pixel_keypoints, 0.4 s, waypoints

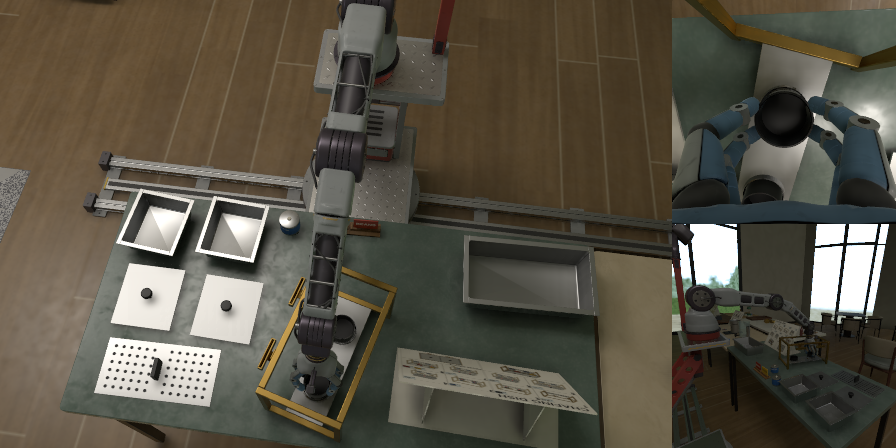R -47 391 1527, -3 65 76, -99 -13 7, 52, tips 19 -34 146, 18 34 146, -18 34 146, -18 -34 146. Base. Camera 1607, 0 -46 -89

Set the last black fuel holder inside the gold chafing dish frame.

R480700507491738506469732505t500510498i500487497m500487498r500513497 B500499500
